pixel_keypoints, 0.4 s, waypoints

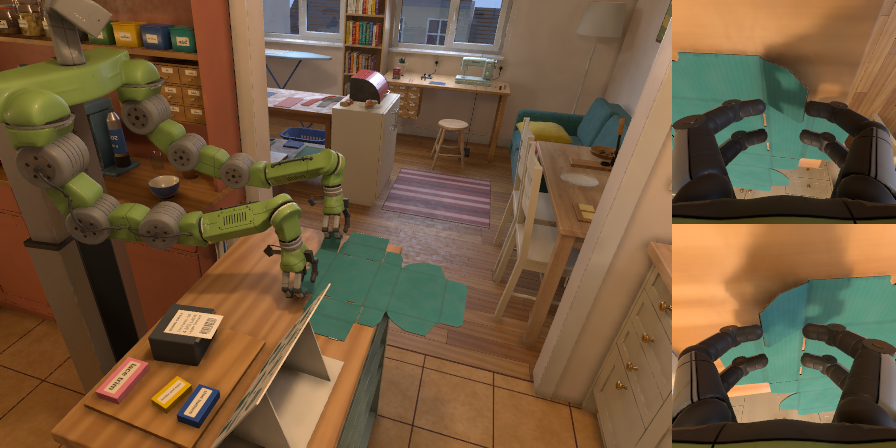R -90 180 1190, 17 83 53, 33 -56 76, 39, tips 18 -28 131, 18 26 130, -18 26 130, -18 -26 130. L 7 41 1430, 10 92 37, 33 -39 86, 38, tips 18 28 130, 18 -26 131, -18 -26 131, -18 26 131. Base. Camera 808, 3 -86 -51

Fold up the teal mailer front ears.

R462530515468588521475570514t500508497i500500500m500500500r500500500 L494468479500516474495524478t500493498i500501500m500500500r500500500 B500500500
